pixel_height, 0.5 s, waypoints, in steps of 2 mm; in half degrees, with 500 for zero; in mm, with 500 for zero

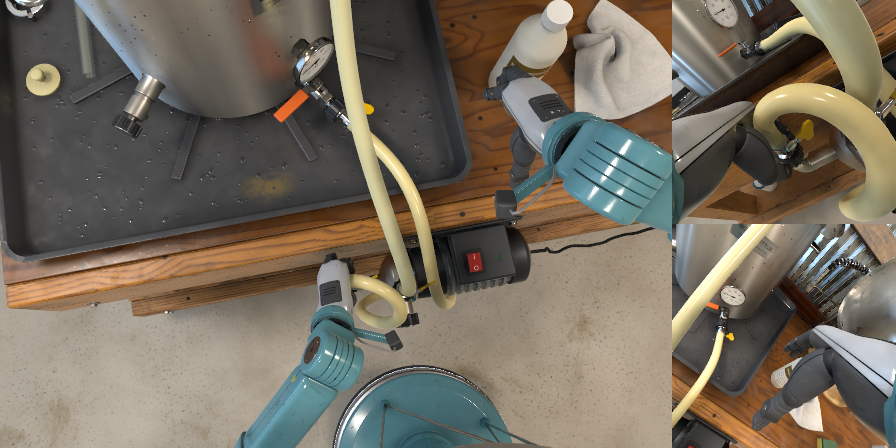R 204 669 229, 0 100 0, -18 0 98, 96, tips 15 -12 123, 21 106 124, 4 106 125. L 17 1002 79, 20 98 9, 27 4 -96, 25, tips 0 -26 122, 26 -65 127, 5 -66 126. Camera 1783, 0 98 18, 100 0 0

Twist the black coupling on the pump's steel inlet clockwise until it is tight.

R505135557 L347281394501531500486t515468490i495522492m500519492
